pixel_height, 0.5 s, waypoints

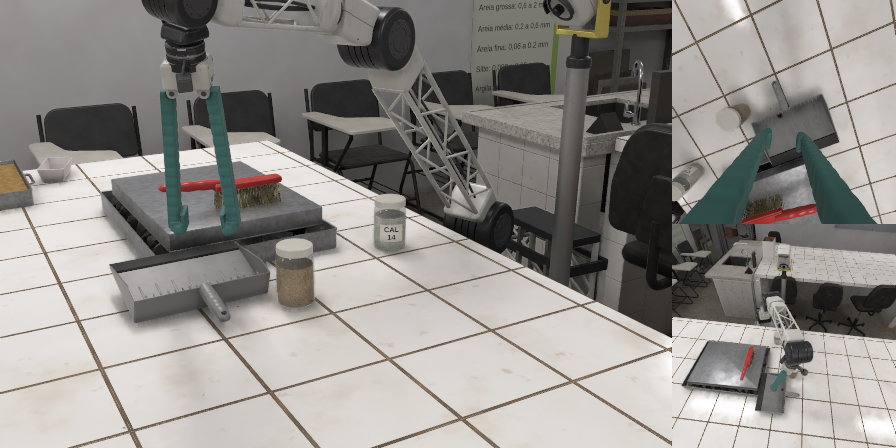R -246 454 1343, -1 97 23, -100 -1 2, 64. Camera 609, 0 33 94, 100 1 0

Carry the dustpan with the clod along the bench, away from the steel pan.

R213277085512440502500
